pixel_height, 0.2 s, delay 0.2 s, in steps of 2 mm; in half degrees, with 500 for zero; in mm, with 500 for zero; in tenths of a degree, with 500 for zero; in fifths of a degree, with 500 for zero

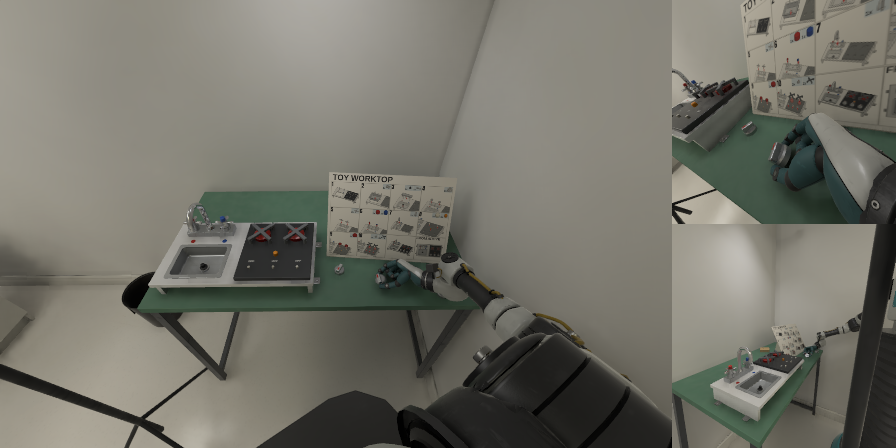R 147 729 487, -83 54 -12, -15 0 99, 16, tips 15 26 124, 15 69 125, 6 45 63, -10 43 56, -22 42 51. Base. Head -30 44. Camera 1551, 0 70 72, 100 0 0

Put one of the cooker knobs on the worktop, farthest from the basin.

R380279411500500500502t500498500i500502500m500500500r500500500l500500500 B500500500 E501500
